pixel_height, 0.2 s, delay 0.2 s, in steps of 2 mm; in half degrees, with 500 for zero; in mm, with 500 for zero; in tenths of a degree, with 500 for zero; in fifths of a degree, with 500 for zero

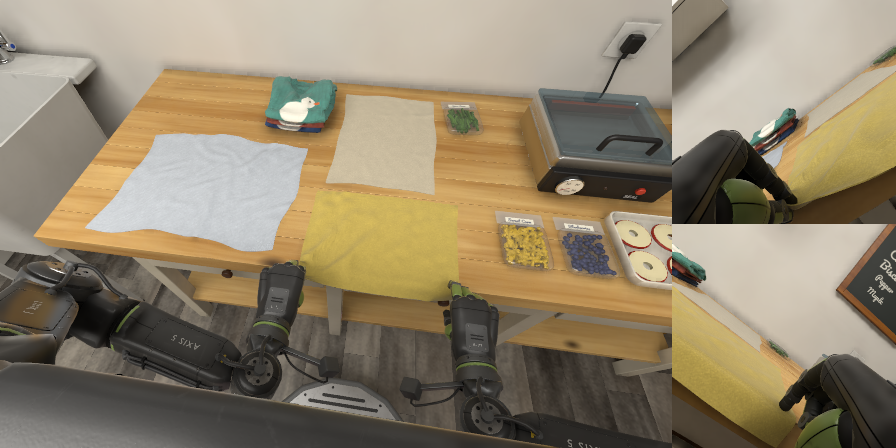R 221 593 213, 10 76 64, 11 -65 75, 26, tips 15 19 125, 15 76 126, 6 44 74, -10 40 66, -22 39 59. L -70 579 263, 9 77 63, -11 64 -76, 0, tips 8 -45 124, 17 -52 126, 6 -46 64, -10 -43 56, -22 -42 51. Base. Head 8 56. Camera 1428, 0 83 55, 100 0 0

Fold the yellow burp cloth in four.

R449294417500500500499t500500500i499498499m500500500r500500500l501500499 L300273424500500500500t509481493i504520491m500501499r500500500l500500500 B500500500 E499500
